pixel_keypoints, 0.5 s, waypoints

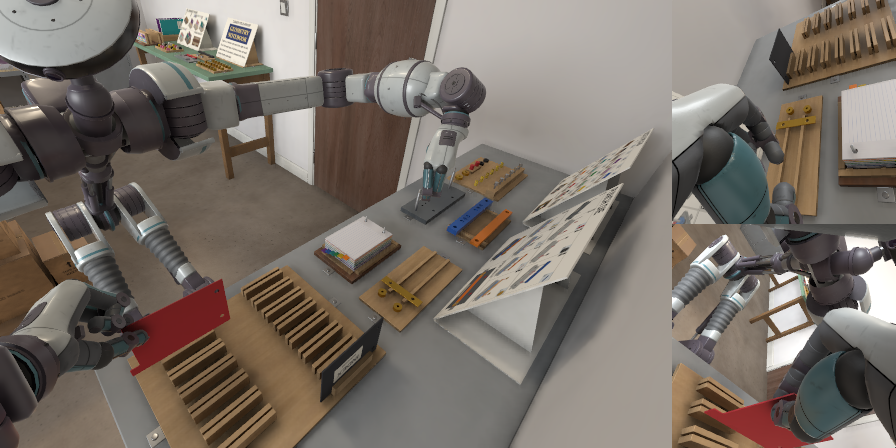R -285 151 449, 27 38 88, -52 -71 47, 0, tips 21 49 152, 25 65 154, 9 54 80. L 229 -75 802, -6 78 62, 30 -58 76, 12, tips 24 -35 133, 26 -81 135, 8 -54 93. Base. Camera 584, 6 -78 -62

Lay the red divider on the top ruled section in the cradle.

R259540604339597553336584558t502516494i503484494m500502500 L602388500590451496589458504t500500500i500500500m500499499 B500500500
